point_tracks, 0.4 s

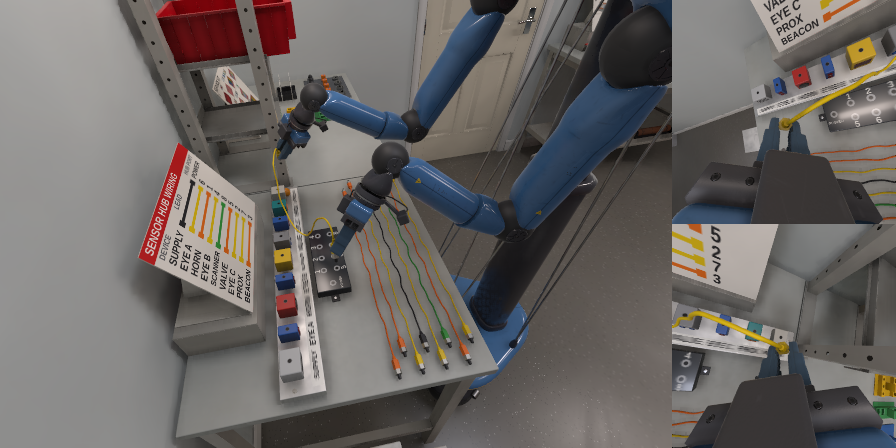R -173 -227 1025, -51 51 69, -50 -83 25, 16. L 7 53 733, -46 81 36, 25 -27 93, 16. Base. Camera 814, -7 -70 -71
0: (296.6, 124.4, 0.942)
1: (283.2, 156.1, 1.021)
2: (278.1, 147.4, 1.030)
10: (364.1, 202.2, 0.690)
11: (339.8, 243.6, 0.749)
12: (336.0, 248.9, 0.716)
base: (0.000, 0.000, 0.000)

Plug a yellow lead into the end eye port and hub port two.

0: (297.8, 138.1, 0.924)
1: (281.2, 169.9, 0.992)
2: (279.3, 165.3, 1.002)
10: (357.7, 188.7, 0.761)
11: (332.6, 223.8, 0.824)
12: (331.9, 227.7, 0.807)
